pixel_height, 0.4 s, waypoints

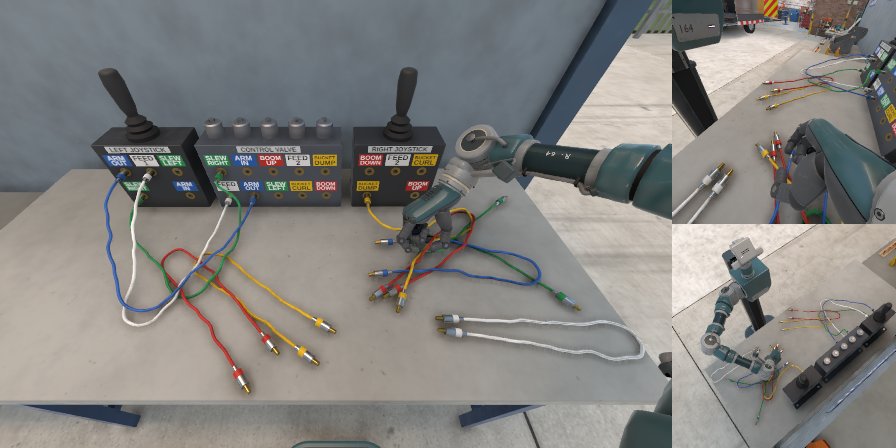R 176 430 316, 5 87 -48, -100 1 -8, 11, tips 17 28 106, 17 65 107, 6 43 74, -10 40 66, -21 39 60. Base. Head 0 47. Camera 522, 0 73 68, 100 0 0

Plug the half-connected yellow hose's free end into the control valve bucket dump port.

R407271050500540500501t500499500i500500500m500500500r500500500l500500500 B500500500
